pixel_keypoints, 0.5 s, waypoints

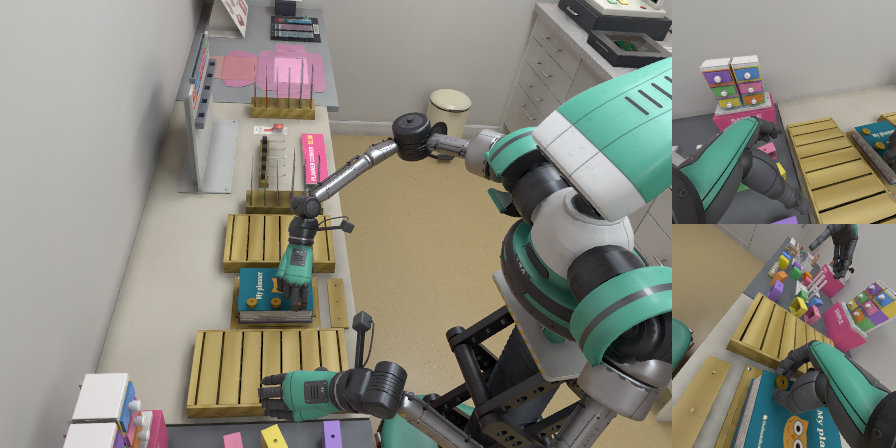R -83 178 1259, -8 78 62, -11 61 -78, 19, tips 14 32 125, 24 65 126, 6 67 126, -10 41 66, -21 39 60. L -65 279 940, -17 26 95, 98 -4 18, 96, tips 15 12 123, 21 -106 124, 4 -106 125, -13 -107 122, -28 -104 102. Base. Camera 1001, 9 -75 -65

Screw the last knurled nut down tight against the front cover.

R467556500466607494463615506t506539480i497479491m499477490r500500495l500500497 L470736500 B500500500
